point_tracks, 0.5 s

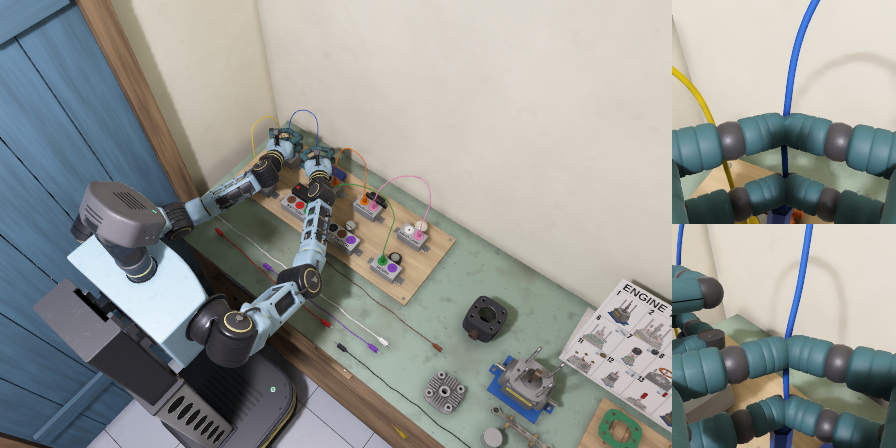R -65 -241 1644, -10 -72 69, 99 -11 3, 0, tips 19 -3 108, 19 7 109, -19 5 110, -19 -4 110. L -152 -307 1685, 28 -69 66, 96 22 -17, 0, tips 19 5 108, 19 -5 108, -19 -5 108, -19 5 108. Base. Camera 1408, -3 -53 -85
0: (317.8, 172.8, 1.561)
1: (312.1, 149.2, 1.643)
2: (318.2, 148.5, 1.644)
3: (0.019, -0.003, 0.108)
4: (0.019, 0.007, 0.109)
5: (-0.019, 0.005, 0.110)
6: (-0.019, -0.004, 0.110)
10: (276.5, 152.8, 1.606)
11: (292.2, 131.7, 1.683)
12: (286.6, 130.6, 1.687)
13: (0.019, 0.005, 0.108)
14: (0.019, -0.005, 0.108)
15: (-0.019, -0.005, 0.108)
16: (-0.019, 0.005, 0.108)
base: (0.000, 0.000, 0.000)

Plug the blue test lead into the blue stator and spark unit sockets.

0: (319.7, 175.6, 1.569)
1: (313.8, 152.0, 1.651)
2: (319.9, 151.3, 1.652)
3: (0.019, 0.014, 0.090)
4: (0.019, -0.019, 0.078)
5: (-0.019, -0.020, 0.077)
6: (-0.019, 0.020, 0.076)
10: (279.0, 154.8, 1.618)
11: (294.5, 133.7, 1.695)
12: (288.9, 132.6, 1.699)
13: (0.019, -0.011, 0.090)
14: (0.019, 0.018, 0.079)
15: (-0.019, 0.018, 0.079)
16: (-0.019, -0.018, 0.079)
